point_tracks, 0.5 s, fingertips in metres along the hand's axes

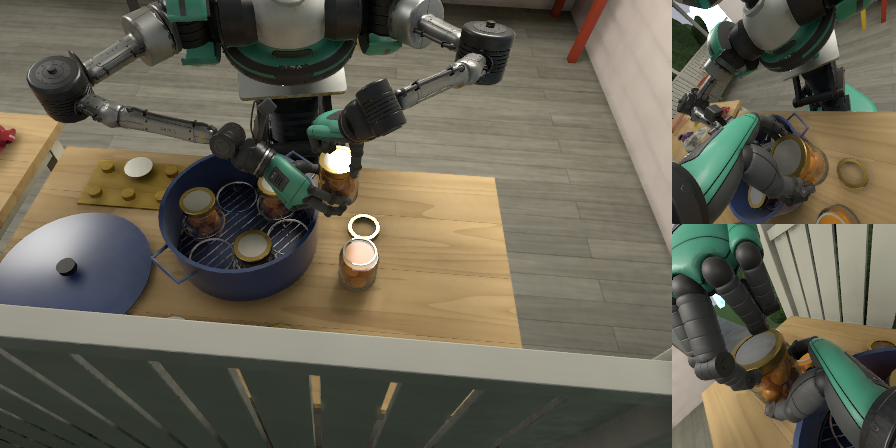R -2 -72 912, 77 7 63, 37 75 -54, 71, tips 15 4 124, 23 91 125, 5 90 125, -10 43 56, -22 42 51. L 6 -120 852, -3 59 81, 61 65 -45, 66, tips 16 -6 124, 23 -87 126, 6 -87 125, -10 -43 56, -22 -42 51. Base. Camera 854, 2 -59 -81
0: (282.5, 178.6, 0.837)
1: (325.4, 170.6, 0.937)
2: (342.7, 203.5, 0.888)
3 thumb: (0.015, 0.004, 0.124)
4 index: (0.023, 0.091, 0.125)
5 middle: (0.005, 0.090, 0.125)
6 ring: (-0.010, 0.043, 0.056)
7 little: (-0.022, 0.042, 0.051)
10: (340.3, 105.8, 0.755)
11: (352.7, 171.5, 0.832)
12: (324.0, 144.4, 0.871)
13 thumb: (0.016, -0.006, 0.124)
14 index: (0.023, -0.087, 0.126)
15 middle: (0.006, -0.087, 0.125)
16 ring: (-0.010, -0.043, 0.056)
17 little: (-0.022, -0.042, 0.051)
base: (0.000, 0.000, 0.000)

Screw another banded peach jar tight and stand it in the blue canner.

0: (282.9, 178.2, 0.836)
1: (327.1, 172.9, 0.933)
2: (341.5, 200.3, 0.891)
3 thumb: (0.019, 0.054, 0.112)
4 index: (0.022, 0.066, 0.124)
5 middle: (0.006, 0.067, 0.121)
7 little: (-0.021, 0.042, 0.052)
10: (338.8, 104.2, 0.755)
11: (335.4, 170.2, 0.831)
12: (337.9, 142.4, 0.873)
13 thumb: (0.014, -0.039, 0.120)
14 index: (0.022, -0.073, 0.126)
15 middle: (0.007, -0.071, 0.122)
